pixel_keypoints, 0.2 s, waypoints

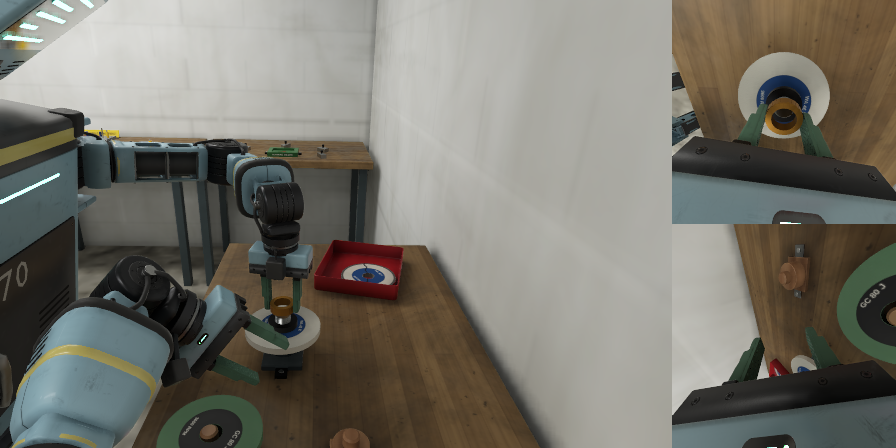R -102 194 600, 71 53 47, -63 77 8, 59. L -105 156 814, -2 93 38, 99 8 -13, 46. Camera 572, 3 -93 -37

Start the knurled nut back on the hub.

R357647500 L445540506459626505433620503
